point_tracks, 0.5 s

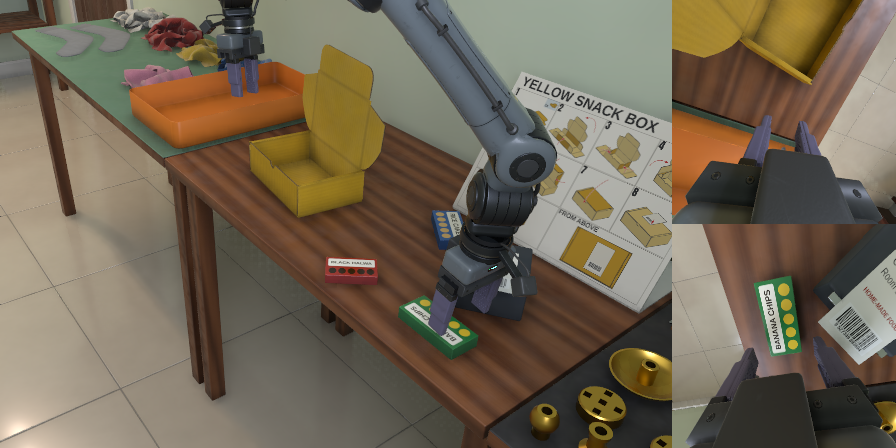R 183 129 957, -12 78 61, 80 -29 53, 80. L -202 -299 1448, 4 92 40, -64 33 -69, 36. Base. Camera 666, 4 -85 -52
0: (480.7, 249.2, 0.883)
1: (434.9, 323.8, 0.930)
2: (482.7, 299.2, 0.983)
10: (238.5, 32.4, 1.400)
11: (234.4, 90.6, 1.429)
12: (253.0, 85.9, 1.467)
base: (0.000, 0.000, 0.000)

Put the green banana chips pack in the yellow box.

0: (472.0, 275.4, 0.909)
1: (428.7, 346.2, 0.957)
2: (474.2, 321.8, 1.008)
